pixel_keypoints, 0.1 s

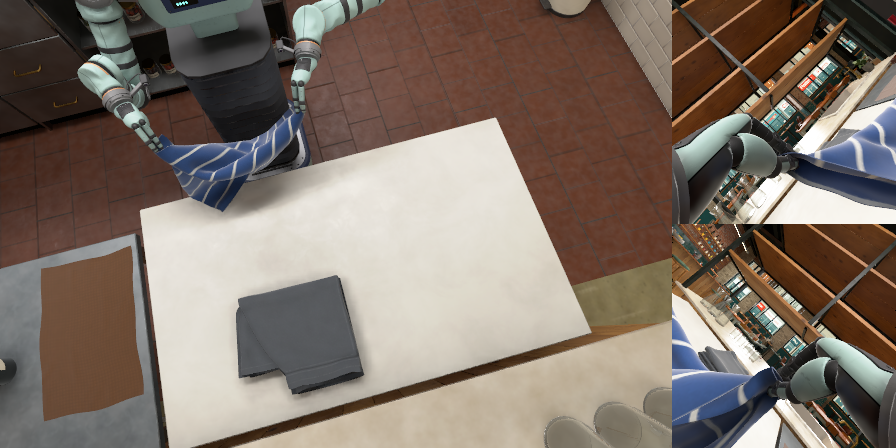R -430 -189 921, 40 72 57, 42 41 -81, 0, tips 13 32 106, 18 42 105, 4 40 105. L -88 -282 935, -2 83 55, 8 -55 83, 0, tips 14 -36 105, 18 -42 106, 4 -38 105. Base. Camera 1943, -4 -28 -96

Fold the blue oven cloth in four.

R286315500322381500322384500t504537479i497476486m500489493 L462248500464325500463329500t504467480i496525486m500510493 B500500500
